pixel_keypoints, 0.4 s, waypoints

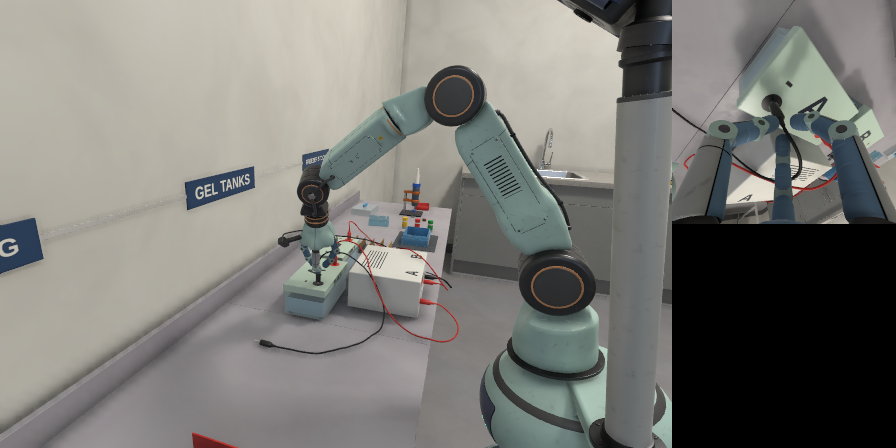R -46 111 1003, 1 79 61, 9 -61 79, 17, tips 0 -15 144, 15 8 145, -15 7 145. Base. Camera 542, 3 -96 -29

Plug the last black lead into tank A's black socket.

R480508498481565502483555494t500501501i496498499m505498499 B500500500
